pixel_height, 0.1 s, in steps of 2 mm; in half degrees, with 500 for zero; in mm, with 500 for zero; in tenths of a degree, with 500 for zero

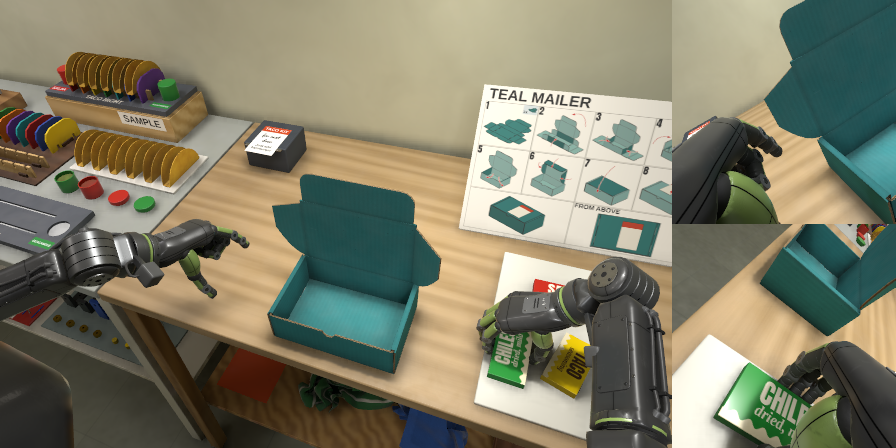R 242 716 416, 0 100 -1, -92 1 39, 53, tips 16 13 124, 21 81 126, 4 81 126, -12 81 122, -28 77 109. L -231 605 535, 39 91 12, -51 32 -79, 59, tips 15 4 124, 15 -97 125, 6 -44 74, -10 -40 66, -21 -39 60. Base. Camera 1580, -5 69 72, 100 7 0

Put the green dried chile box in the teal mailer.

R513340447500501500485t500511499i500494500m500496500r500498500l500500500 L226265487500500500499t500500500m500500499r500500500l500500500 B500500500
